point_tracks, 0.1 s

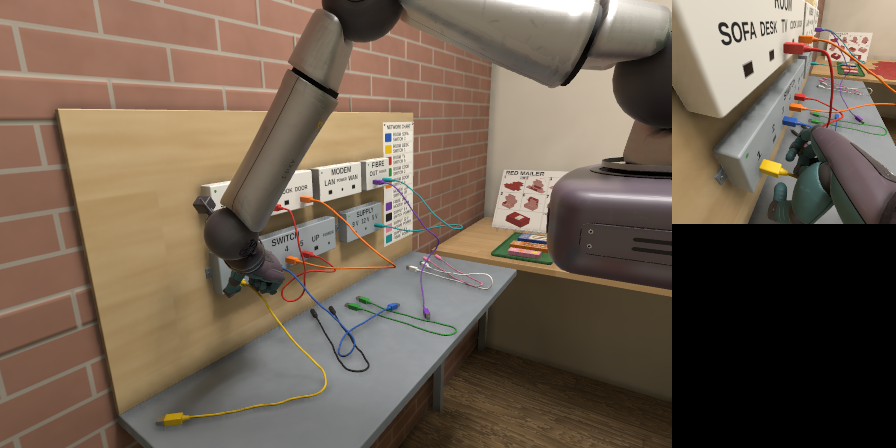R -178 128 764, -43 72 55, 61 -21 76, 17, tips 17 24 107, 17 71 108, 7 43 73, -10 41 62, -21 39 59. Base. Camera 1278, -4 -97 -24
0: (264.2, 246.1, 0.698)
1: (236.3, 291.3, 0.749)
2: (251.5, 284.8, 0.778)
3: (0.017, 0.024, 0.107)
4: (0.017, 0.071, 0.108)
5: (0.007, 0.043, 0.073)
6: (-0.010, 0.041, 0.062)
7: (-0.021, 0.039, 0.059)
base: (0.000, 0.000, 0.000)

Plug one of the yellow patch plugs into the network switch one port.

0: (271.9, 236.4, 0.678)
1: (243.1, 283.6, 0.730)
2: (258.2, 277.2, 0.758)
3: (0.017, 0.024, 0.106)
4: (0.017, 0.070, 0.108)
5: (0.006, 0.043, 0.074)
6: (-0.010, 0.041, 0.064)
7: (-0.021, 0.040, 0.060)
base: (0.000, 0.000, 0.001)
